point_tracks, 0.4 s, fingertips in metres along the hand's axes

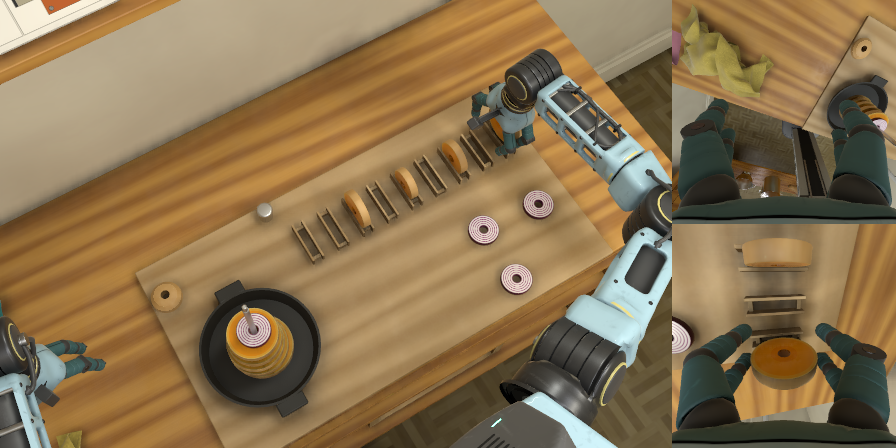R 292 -177 1509, -7 24 97, -50 -85 17, 66, tips 19 -41 131, 19 41 131, -19 44 131, -19 -44 131. L -381 229 1120, 2 39 92, 62 -72 30, 112, tips 19 66 131, 19 -66 131, -19 -66 131, -19 66 131. Base. Camera 1408, -2 -39 -92
0: (514.4, 100.3, 1.393)
1: (508.3, 145.2, 1.501)
2: (483.4, 106.2, 1.516)
3 thumb: (0.019, -0.041, 0.131)
4 index: (0.019, 0.041, 0.131)
5 middle: (-0.019, 0.044, 0.131)
6 ring: (-0.019, -0.044, 0.131)
10: (20.0, 372.8, 1.010)
11: (87.4, 355.1, 1.140)
12: (16.8, 431.7, 1.101)
13 thumb: (0.019, 0.066, 0.131)
14 index: (0.019, -0.066, 0.131)
15 middle: (-0.019, -0.066, 0.131)
16 ring: (-0.019, 0.066, 0.131)
base: (0.000, 0.000, 0.000)

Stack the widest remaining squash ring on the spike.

0: (508.7, 93.6, 1.328)
1: (497.3, 144.9, 1.433)
2: (471.3, 103.6, 1.449)
5 middle: (-0.019, 0.036, 0.130)
6 ring: (-0.019, -0.035, 0.131)
10: (20.1, 373.0, 1.010)
11: (87.4, 355.1, 1.140)
12: (16.8, 431.8, 1.101)
